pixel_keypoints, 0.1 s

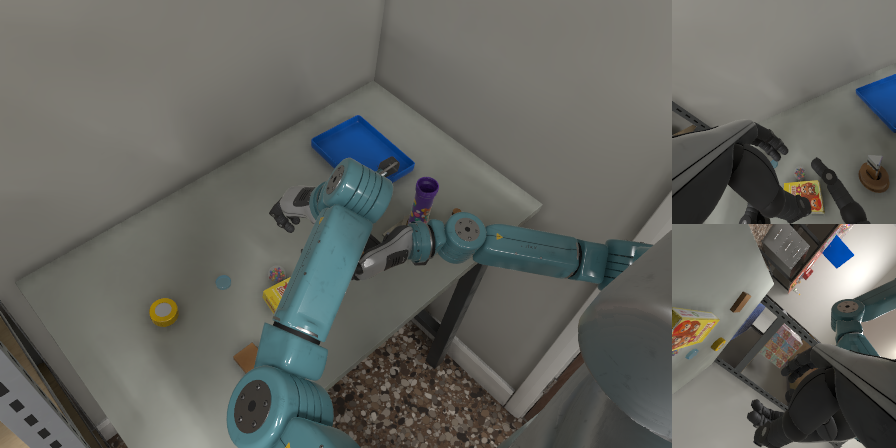R -22 25 950, -90 -38 23, -43 62 -65, 76, tips 15 2 125, 21 93 126, 4 92 125. L -35 10 955, 11 51 85, 87 36 -33, 65, tips 15 -7 124, 21 -86 125, 4 -87 125. Base. Camera 940, 6 -61 -79

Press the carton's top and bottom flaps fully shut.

R554566500496497496474548504t500509501i500494500m500498500 L465445500501522499454493501t500500500i500500500m500500500 B500500500
